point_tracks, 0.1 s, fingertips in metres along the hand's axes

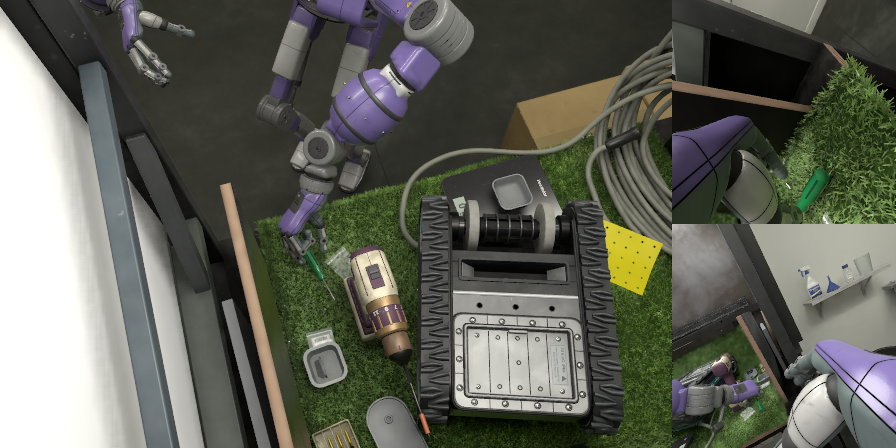R -311 -334 1252, 85 45 26, -29 83 -49, 96, tips 15 -12 123, 21 106 124, 4 106 125, -13 107 122. L -49 58 1282, 34 81 47, 86 -47 19, 20, tips 14 -22 124, 15 -71 126, 7 -43 67, -10 -41 61. Camera 1242, -5 -40 -92
0: (118.5, 20.1, 1.220)
1: (188.0, 32.6, 1.280)
2: (164.0, 73.8, 1.223)
3 thumb: (0.015, -0.012, 0.123)
4 index: (0.021, 0.106, 0.124)
5 middle: (0.004, 0.106, 0.125)
6 ring: (-0.013, 0.107, 0.122)
10: (288.2, 202.5, 1.225)
11: (319.1, 247.3, 1.285)
12: (302.0, 256.8, 1.278)
13 thumb: (0.014, -0.022, 0.124)
14 index: (0.015, -0.071, 0.126)
15 middle: (0.007, -0.043, 0.067)
16 ring: (-0.010, -0.041, 0.061)

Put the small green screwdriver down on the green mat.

0: (118.6, 20.0, 1.220)
1: (188.1, 32.5, 1.280)
2: (164.0, 73.7, 1.223)
10: (279.9, 184.8, 1.204)
11: (316.2, 228.6, 1.267)
12: (289.9, 243.0, 1.256)
13 thumb: (0.015, -0.008, 0.124)
14 index: (0.015, -0.085, 0.126)
15 middle: (0.006, -0.043, 0.072)
16 ring: (-0.010, -0.040, 0.065)
